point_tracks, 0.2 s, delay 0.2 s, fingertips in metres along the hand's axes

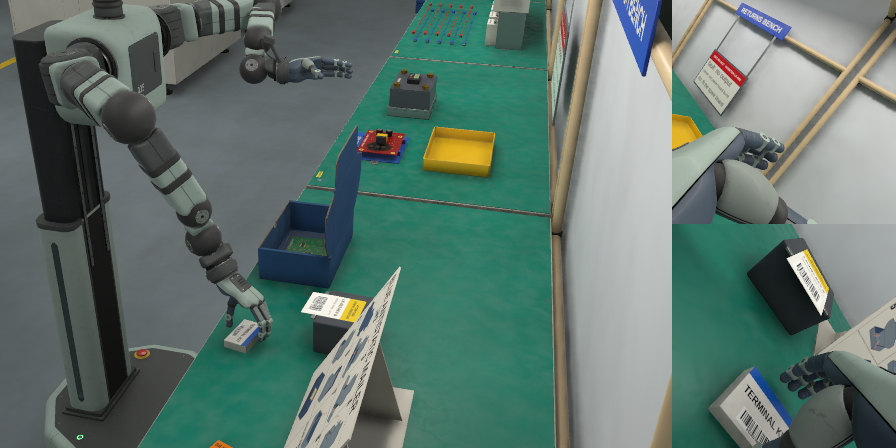R -178 208 1535, -7 93 36, 91 21 -35, 69, tips 13 -1 104, 18 80 105, 4 81 105, -11 82 102. L -3 -361 1808, 74 33 -58, -67 35 -66, 81, tips 13 11 103, 18 -90 104, 3 -89 105, -10 -90 102. Base. Camera 940, 2 -88 -47
0: (248.1, 272.4, 1.492)
1: (227.0, 321.0, 1.551)
2: (265.8, 332.3, 1.519)
3 thumb: (0.013, -0.001, 0.104)
4 index: (0.018, 0.080, 0.105)
5 middle: (0.004, 0.081, 0.105)
6 ring: (-0.011, 0.082, 0.102)
10: (297.3, 59.8, 1.878)
11: (319.1, 75.2, 1.775)
12: (347.6, 66.0, 1.841)
13 thumb: (0.013, 0.011, 0.103)
14 index: (0.018, -0.090, 0.104)
15 middle: (0.003, -0.089, 0.105)
16 ring: (-0.010, -0.090, 0.102)
base: (0.000, 0.000, 0.000)

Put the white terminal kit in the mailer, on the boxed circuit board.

0: (249.1, 280.0, 1.500)
1: (229.3, 328.4, 1.558)
2: (265.6, 339.0, 1.529)
3 thumb: (0.013, 0.001, 0.104)
4 index: (0.018, 0.077, 0.105)
5 middle: (0.003, 0.077, 0.105)
6 ring: (-0.011, 0.078, 0.102)
10: (297.2, 59.8, 1.878)
11: (318.9, 75.2, 1.775)
12: (347.4, 66.0, 1.841)
13 thumb: (0.013, 0.011, 0.102)
14 index: (0.018, -0.089, 0.104)
16 ring: (-0.011, -0.090, 0.102)
